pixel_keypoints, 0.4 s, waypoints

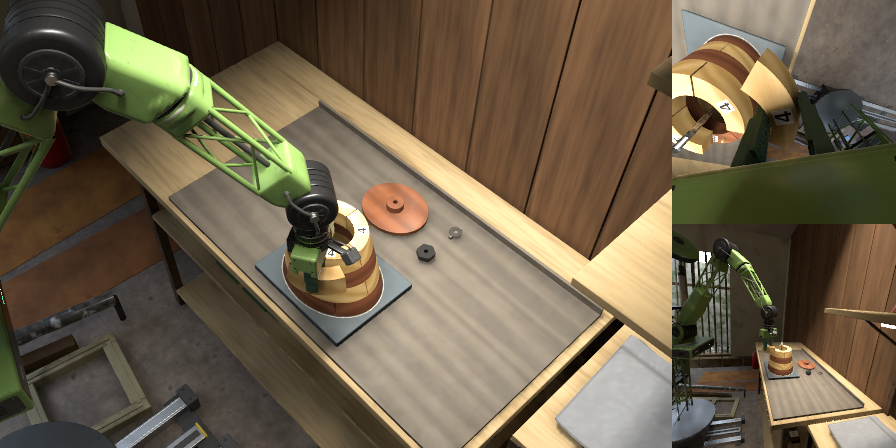R -38 108 1419, 3 64 77, -28 74 -61, 34. Base. Camera 1372, -2 -64 -77

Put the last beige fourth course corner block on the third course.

R454461506466515500450532512
